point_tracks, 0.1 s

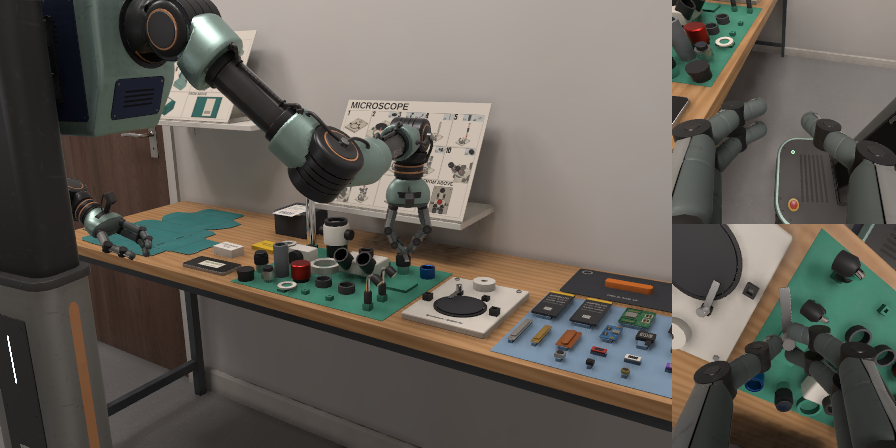R 149 46 1335, 0 96 27, -100 0 2, 2, tips 0 -9 146, 12 11 147, -12 8 147. L -450 61 1433, 79 54 -29, -48 25 -84, 30, tips 0 24 145, 12 -23 146, -12 -23 146. Base. Camera 532, -3 -96 -27
0: (407.2, 189.3, 1.302)
1: (410.8, 244.8, 1.335)
2: (400.5, 244.8, 1.335)
3: (0.000, -0.009, 0.146)
4: (0.012, 0.011, 0.147)
5: (-0.012, 0.008, 0.147)
10: (100.6, 221.3, 1.468)
11: (128.3, 253.2, 1.412)
12: (144.6, 246.8, 1.454)
13: (0.000, 0.024, 0.145)
14: (0.012, -0.023, 0.146)
15: (-0.012, -0.023, 0.146)
base: (0.000, 0.000, 0.000)

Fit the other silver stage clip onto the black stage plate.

0: (426.3, 193.1, 1.295)
1: (429.1, 249.1, 1.326)
2: (419.5, 248.6, 1.329)
3: (0.000, -0.006, 0.144)
4: (0.012, 0.006, 0.145)
5: (-0.012, 0.005, 0.146)
10: (100.6, 221.3, 1.468)
11: (128.4, 253.1, 1.412)
12: (144.6, 246.9, 1.454)
14: (0.012, -0.023, 0.147)
15: (-0.012, -0.023, 0.147)
